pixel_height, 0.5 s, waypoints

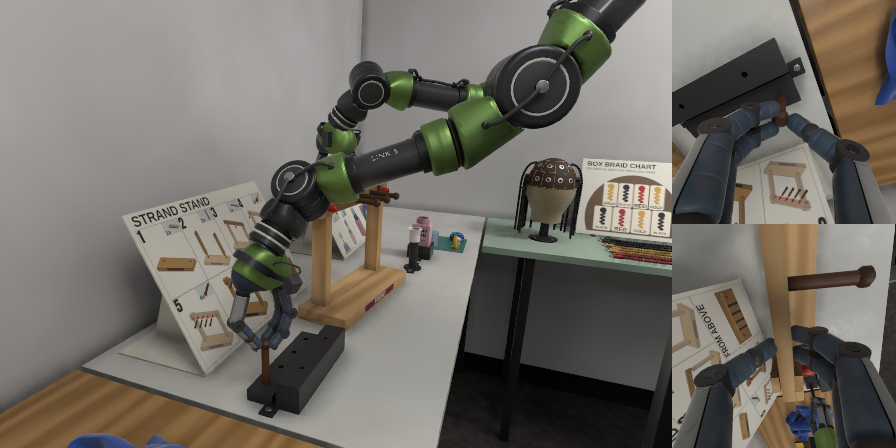R 2 174 925, 0 100 0, 86 0 -50, 10, tips 0 -14 144, 12 13 146, -12 13 146. L -104 343 600, 0 100 0, -78 0 -63, 6, tips 0 11 144, 12 -13 146, -12 -12 146. Base. Camera 442, 1 25 97, 100 -3 0

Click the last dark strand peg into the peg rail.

R334193268500500500490t500522489i500482492m500480491 L266312139499500505494t500487494i500512495m500512496 B500500500
